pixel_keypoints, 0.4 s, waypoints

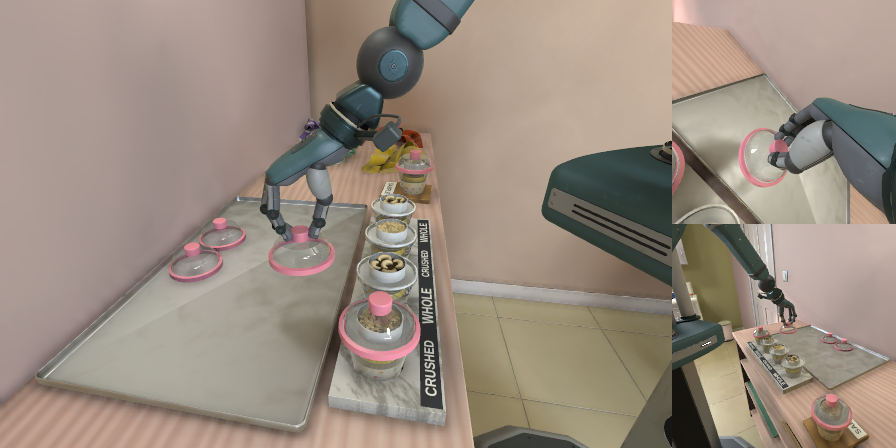R -50 8 491, 1 89 46, -100 0 2, 20, tips 15 29 124, 22 62 126, 4 64 125. Base. Camera 375, -2 -89 -46

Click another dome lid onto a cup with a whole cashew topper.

R528363473535496477518497476t501513497i499490497m500496499 B500500500
